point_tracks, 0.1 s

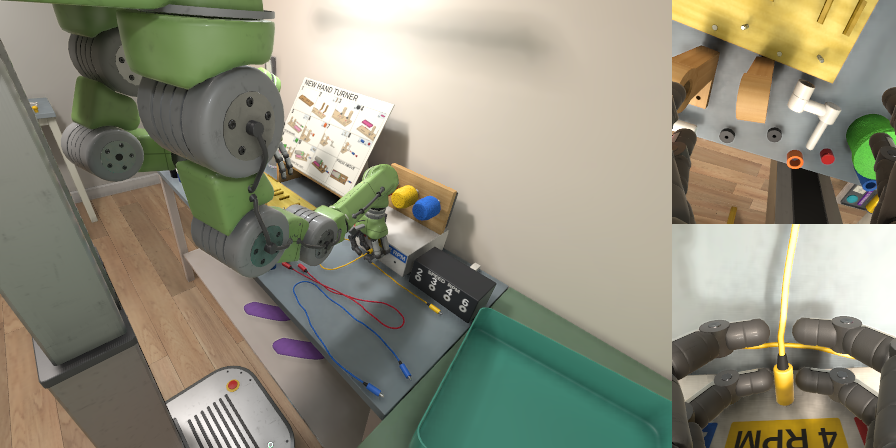R 92 96 958, -9 83 55, -64 -47 61, 13, tips 18 -16 130, 18 13 130, -18 15 129, -18 -15 130. L -223 -187 1042, -7 83 56, 88 32 -35, 126, tips 18 74 147, 18 -74 147, -18 -74 147, -18 74 147. Base. Camera 635, 7 -82 -56
0: (371.4, 221.7, 0.892)
1: (369.2, 257.6, 0.948)
2: (361.7, 251.8, 0.968)
3: (0.018, -0.016, 0.130)
4: (0.018, 0.013, 0.130)
5: (-0.018, 0.015, 0.129)
6: (-0.018, -0.015, 0.130)
10: (265.7, 130.5, 0.975)
11: (285.8, 172.2, 1.017)
12: (250.1, 161.0, 1.068)
13: (0.018, 0.074, 0.147)
14: (0.018, -0.074, 0.147)
15: (-0.018, -0.074, 0.147)
16: (-0.018, 0.074, 0.147)
base: (0.000, 0.000, 0.000)

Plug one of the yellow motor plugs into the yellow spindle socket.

0: (371.4, 221.8, 0.892)
1: (370.5, 258.6, 0.945)
2: (360.4, 250.9, 0.972)
3: (0.018, -0.020, 0.131)
4: (0.018, 0.019, 0.131)
5: (-0.018, 0.019, 0.130)
6: (-0.018, -0.020, 0.131)
